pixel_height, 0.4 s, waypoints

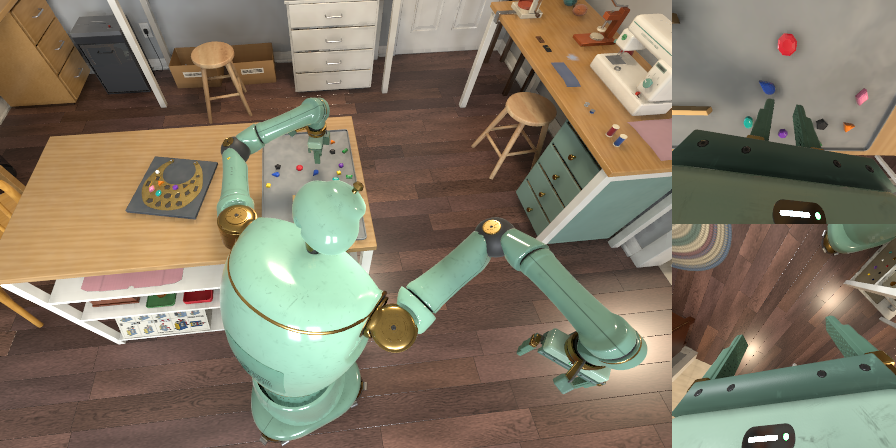R 475 816 157, 0 100 0, -83 0 56, 110. L -62 945 909, 1 100 0, 11 0 99, 28. Base. Camera 1009, 0 84 54, 100 0 0

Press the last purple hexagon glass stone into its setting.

R548365193 L338157050501517499500 B500500500
